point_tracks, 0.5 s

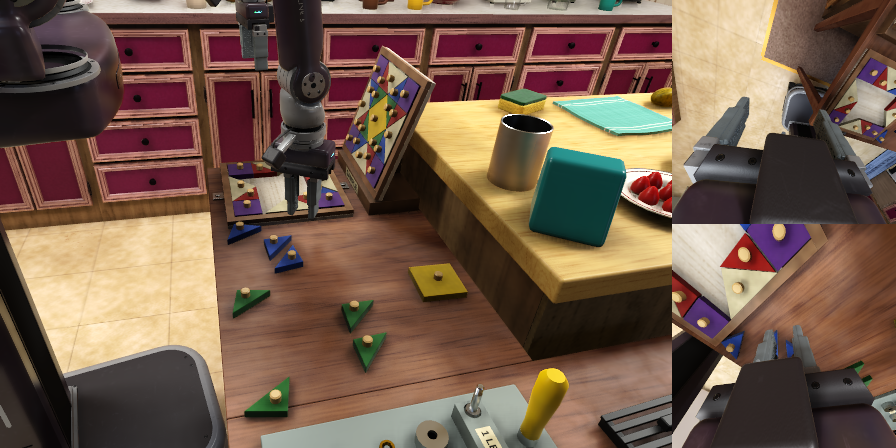R -57 -29 828, -4 83 56, 96 18 -20, 26. L -189 -383 1108, -4 83 56, 42 52 -75, 94. Base. Camera 502, 5 -83 -55
0: (302.4, 142.1, 0.761)
1: (289.4, 203.8, 0.833)
2: (314.8, 208.6, 0.823)
10: (250.3, 0.8, 1.042)
11: (260.8, 64.0, 1.066)
12: (246.4, 51.1, 1.151)
base: (0.000, 0.000, 0.000)

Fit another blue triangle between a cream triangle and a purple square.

0: (290.3, 170.4, 0.702)
1: (279.4, 232.5, 0.778)
2: (303.2, 241.7, 0.760)
10: (250.4, 0.8, 1.041)
11: (260.9, 64.0, 1.065)
12: (246.5, 51.1, 1.150)
